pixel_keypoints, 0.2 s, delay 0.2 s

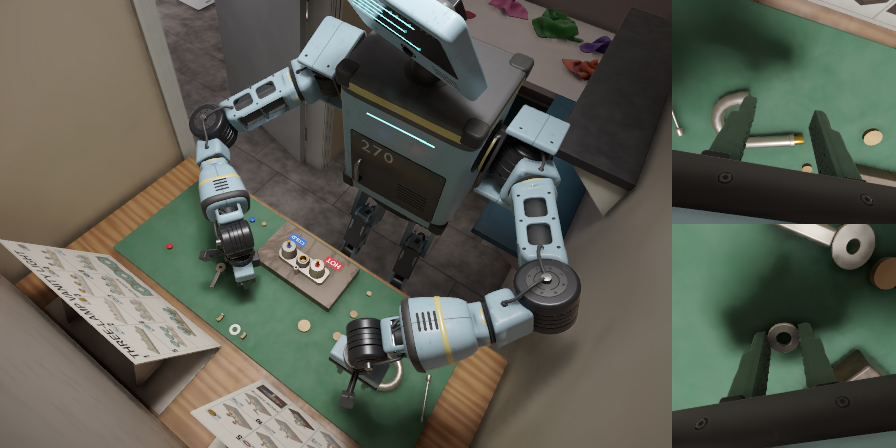R -248 152 1130, -7 58 81, -31 -78 53, 27. L 38 331 894, -8 58 81, -84 -48 26, 50. Base. Camera 1058, 7 -58 -81

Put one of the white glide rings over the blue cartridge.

R415516459421563464418545461 L523699500 B500500500
